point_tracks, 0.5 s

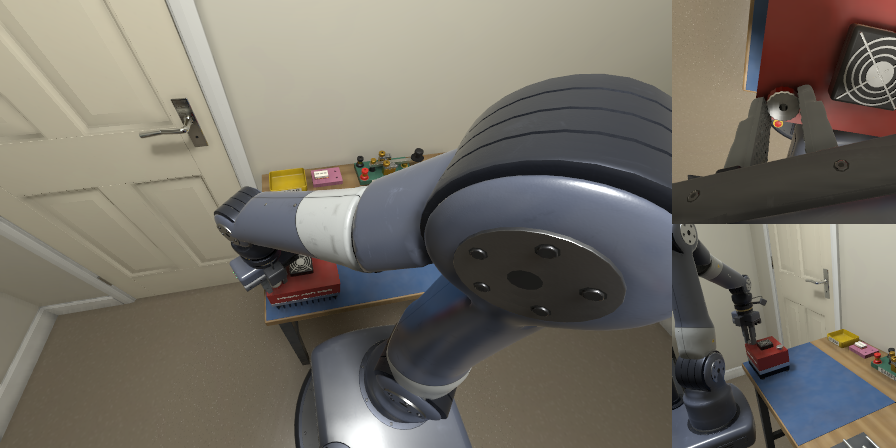R -129 124 555, 0 60 80, 78 -49 37, 25. Base. Camera 624, 0 -60 -80
0: (262.0, 252.5, 0.459)
1: (265.0, 287.5, 0.546)
2: (283.6, 275.2, 0.563)
base: (0.000, 0.000, 0.000)

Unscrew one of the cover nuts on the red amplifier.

0: (262.1, 252.5, 0.459)
1: (263.4, 287.4, 0.546)
2: (285.4, 275.4, 0.563)
